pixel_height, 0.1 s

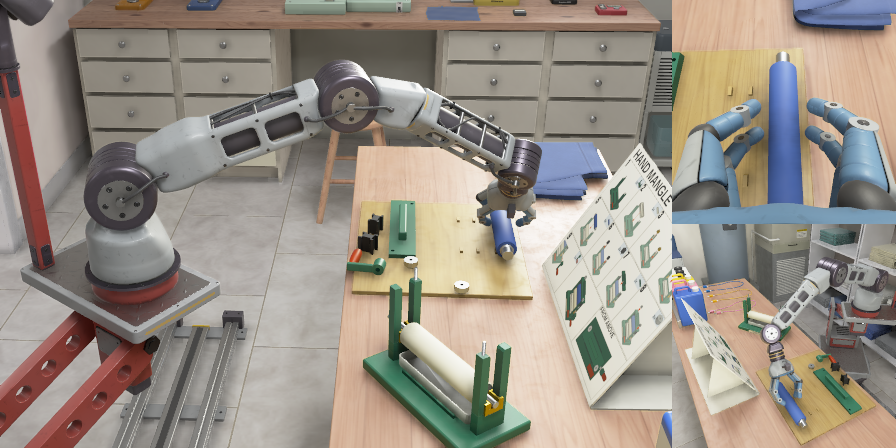R 358 882 1675, 5 76 64, 100 0 -8, 50, tips 19 -33 146, 18 34 147, -18 34 146, -18 -33 147. Base. Camera 947, -1 47 88, 100 1 0

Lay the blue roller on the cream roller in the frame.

R502218051500500500501i500501500m500501500r500500500 B500500500
